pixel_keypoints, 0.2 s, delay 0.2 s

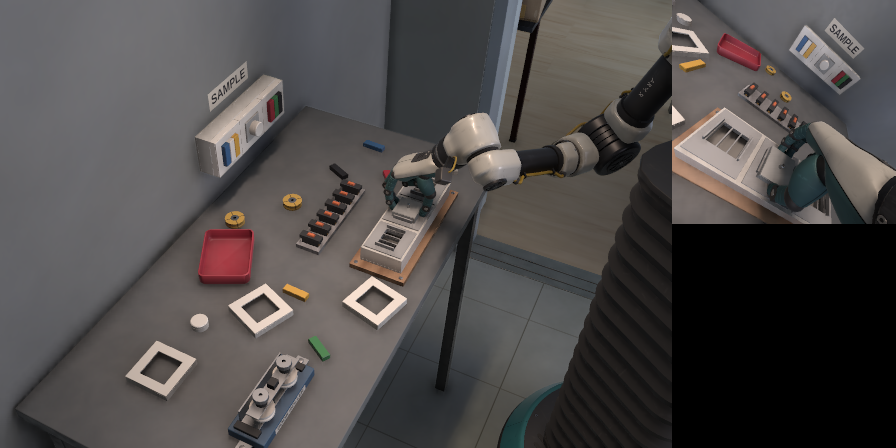R 143 -36 1475, -2 74 68, -89 -32 32, 43, tips 16 16 124, 24 74 125, 7 74 125, -10 43 56, -21 42 51. Base. Camera 1042, 0 -73 -68

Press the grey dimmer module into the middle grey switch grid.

R574397497581474498559463496t502532492i498484497m499484495r500499500l500499500 B500500500
